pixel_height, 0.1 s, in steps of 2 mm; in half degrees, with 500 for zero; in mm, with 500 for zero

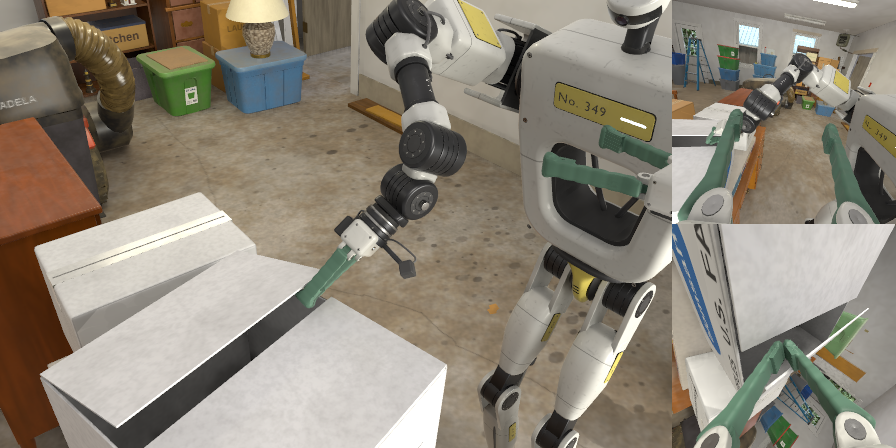R -51 664 759, -69 65 -32, -23 -61 -76, 0. L 340 373 733, -62 7 79, 79 0 62, 124. Camera 1885, 0 56 83, 100 0 0

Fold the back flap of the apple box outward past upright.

R303283623500500500500 L580150756
